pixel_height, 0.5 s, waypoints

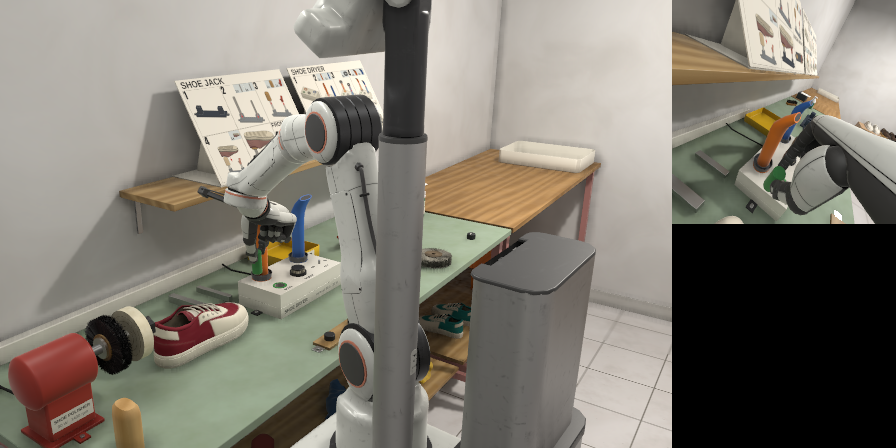R -195 578 1470, -15 95 26, 39 -18 90, 8, tips 22 46 176, 22 86 178, 10 64 89, -14 61 80, -31 59 72. Base. Camera 762, 0 32 95, 100 0 0

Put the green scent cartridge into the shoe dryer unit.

R283254151480504502492t503521493i503479493m500499501r500500500l501499500 B500500500
